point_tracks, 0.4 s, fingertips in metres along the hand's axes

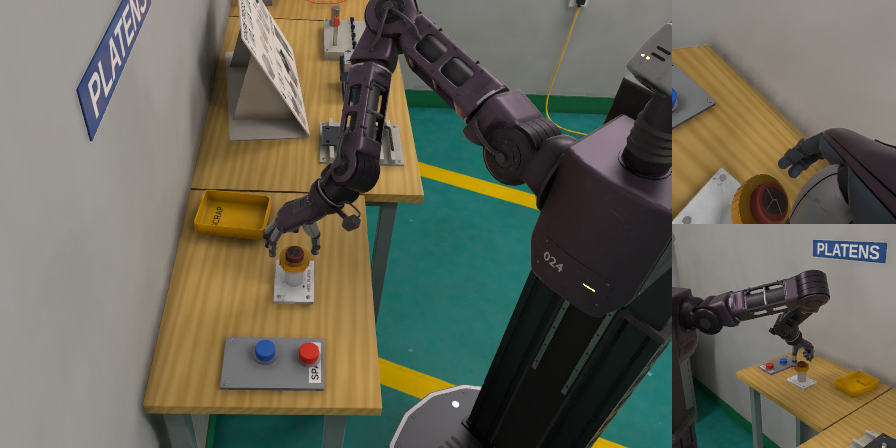R -75 46 1113, -6 72 69, -100 -2 -7, 62, tips 13 3 105, 20 78 106, 5 78 105, -9 34 55, -18 33 50. Base. Camera 1758, 6 -71 -70
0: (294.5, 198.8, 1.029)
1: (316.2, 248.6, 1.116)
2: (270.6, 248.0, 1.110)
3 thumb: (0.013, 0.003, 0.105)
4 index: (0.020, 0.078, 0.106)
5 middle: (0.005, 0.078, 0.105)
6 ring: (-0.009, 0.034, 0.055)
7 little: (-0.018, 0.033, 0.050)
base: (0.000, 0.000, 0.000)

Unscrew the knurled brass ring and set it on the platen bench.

0: (294.3, 209.1, 1.045)
1: (316.6, 257.7, 1.130)
2: (270.0, 256.0, 1.126)
3 thumb: (0.013, 0.000, 0.104)
4 index: (0.020, 0.078, 0.105)
6 ring: (-0.009, 0.034, 0.056)
